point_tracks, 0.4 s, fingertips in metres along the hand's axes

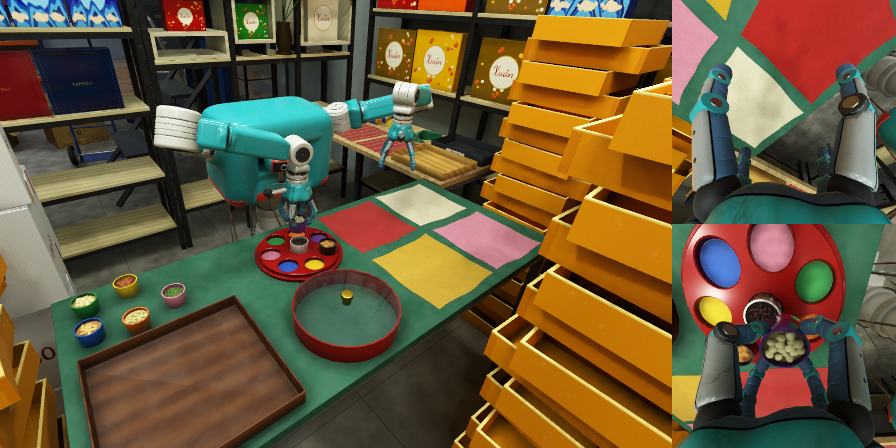R -114 -13 1059, -5 85 52, 22 -50 84, 49, tips 0 -30 123, 31 0 123, 0 32 123, -31 0 123. L 206 -215 1208, -4 85 53, -81 28 -51, 126, tips 0 73 123, 73 0 123, 0 -73 123, -73 0 123. Base. Camera 648, 4 -85 -52
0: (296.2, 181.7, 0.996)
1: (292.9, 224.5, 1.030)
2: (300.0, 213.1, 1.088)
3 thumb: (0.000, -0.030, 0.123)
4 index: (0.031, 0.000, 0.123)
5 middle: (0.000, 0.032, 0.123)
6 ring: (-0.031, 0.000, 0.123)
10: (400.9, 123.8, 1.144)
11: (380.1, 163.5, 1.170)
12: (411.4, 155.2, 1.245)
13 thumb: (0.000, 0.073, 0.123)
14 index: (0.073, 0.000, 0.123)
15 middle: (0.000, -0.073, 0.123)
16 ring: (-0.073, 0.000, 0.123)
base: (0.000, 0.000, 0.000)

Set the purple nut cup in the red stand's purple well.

0: (317.7, 179.7, 1.026)
1: (314.8, 220.3, 1.065)
2: (318.9, 211.7, 1.111)
3 thumb: (0.000, -0.021, 0.120)
4 index: (0.019, 0.000, 0.119)
5 middle: (0.000, 0.018, 0.119)
6 ring: (-0.020, 0.000, 0.119)
10: (400.9, 123.7, 1.144)
11: (380.1, 163.5, 1.170)
12: (411.4, 155.1, 1.245)
